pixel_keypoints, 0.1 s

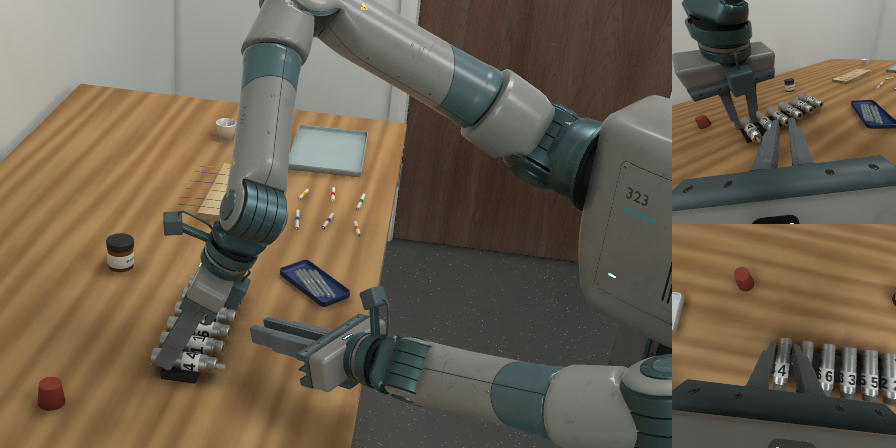R -230 175 1381, -49 73 47, 13 -47 87, 29. L -97 149 1389, -76 -12 64, 64 -33 70, 16. Camera 876, 8 -87 -48

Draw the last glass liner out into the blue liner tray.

R371601502 L494683500
